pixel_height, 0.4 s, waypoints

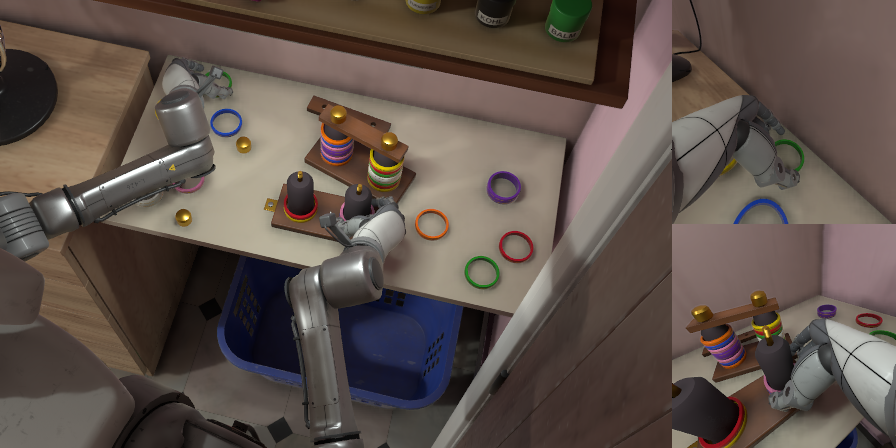R 66 1235 650, -35 72 60, 87 3 49, 37, tips 12 13 134, 16 85 136, 7 47 76, -11 44 68. L -212 1265 953, 47 72 51, 76 -3 -66, 42, tips 12 -10 134, 16 -90 136, 7 -47 80, -11 -44 71. Base. Camera 1287, 2 89 45, 100 -2 0

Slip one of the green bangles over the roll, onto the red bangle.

R360210060500500500505t499496500i500504500m500500501r500500500 L212081013500500500494t500496500i500507500m500500500r500500500 B500500500
